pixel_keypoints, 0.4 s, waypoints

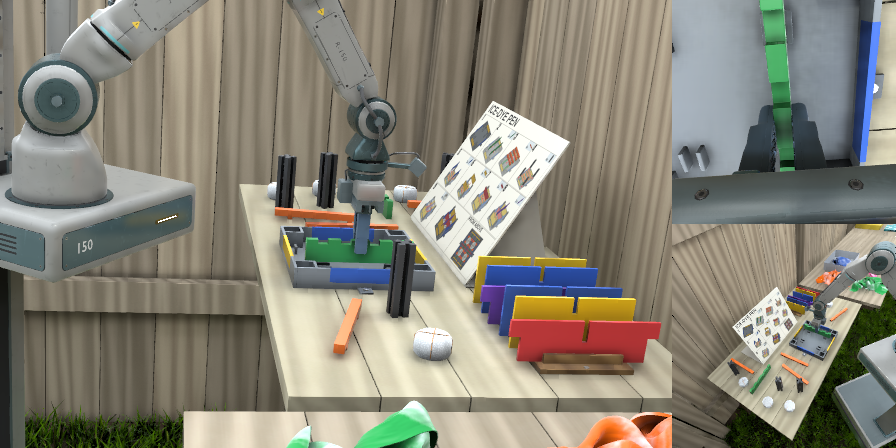R 41 36 1644, -8 96 28, 15 29 -95, 11. Base. Camera 544, 8 -96 -28

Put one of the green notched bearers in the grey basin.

R528443503520540500522546506 B500500500
